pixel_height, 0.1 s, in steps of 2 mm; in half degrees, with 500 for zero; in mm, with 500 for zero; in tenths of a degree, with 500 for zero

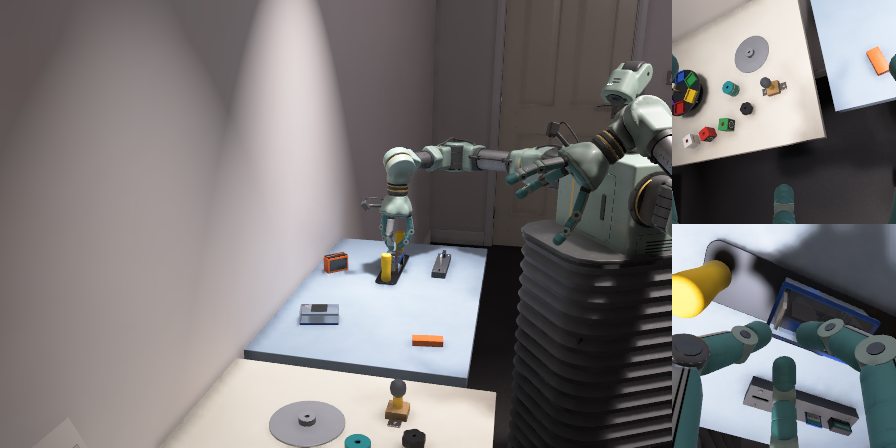R 160 590 1745, -6 100 -3, 39 5 92, 21, tips 0 -19 147, 16 10 146, -16 9 146. L 358 306 1131, -77 63 4, 7 2 100, 142, tips 0 82 147, 71 -41 147, -71 -41 147. Base. Camera 1483, 0 29 96, 100 1 0

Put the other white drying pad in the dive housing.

R396240451501522513501t500500499i501500500m500500501 L530203588500500500500 B500500500
